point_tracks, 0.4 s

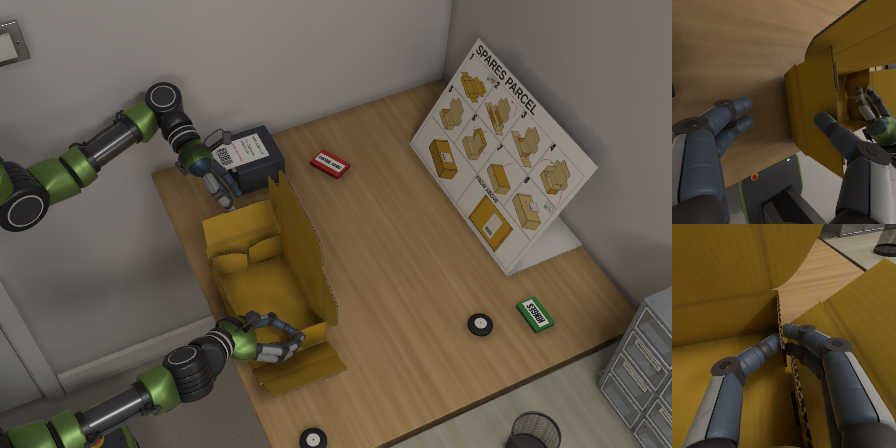R -79 214 1510, 86 6 50, 30 75 -60, 0, tips 0 -9 145, 12 5 146, -12 6 146. L -213 -46 1635, 55 74 39, 13 38 -92, 68, tips 0 43 145, 12 -42 146, -12 -42 147. Base. Camera 2121, 0 -63 -78
0: (234.6, 337.2, 1.450)
1: (292.0, 331.9, 1.516)
2: (294.8, 340.7, 1.504)
3: (0.000, -0.009, 0.145)
4: (0.012, 0.005, 0.146)
5: (-0.012, 0.006, 0.146)
10: (194.7, 155.2, 1.589)
11: (231.2, 208.4, 1.595)
12: (230.6, 193.1, 1.676)
13: (0.000, 0.043, 0.145)
14: (0.012, -0.042, 0.146)
15: (-0.012, -0.042, 0.147)
base: (0.000, 0.000, 0.000)

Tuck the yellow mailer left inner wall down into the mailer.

0: (233.5, 339.3, 1.456)
1: (291.4, 332.3, 1.520)
2: (294.3, 341.1, 1.508)
3: (0.000, 0.007, 0.137)
4: (0.012, -0.007, 0.140)
5: (-0.012, -0.008, 0.140)
10: (207.3, 173.8, 1.584)
11: (240.5, 227.9, 1.569)
12: (243.1, 217.5, 1.655)
